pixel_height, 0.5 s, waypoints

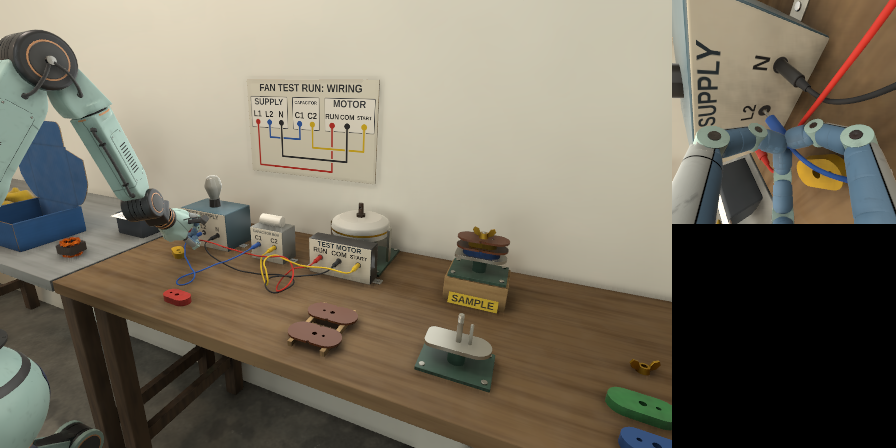R -425 436 1092, 15 62 77, -42 74 -52, 2, tips 0 -6 129, 9 4 133, -10 4 133. Base. Camera 489, 0 34 94, 100 -1 0

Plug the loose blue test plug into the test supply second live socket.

R194235052500500500498t500505497i487494490m513494490 B500500500
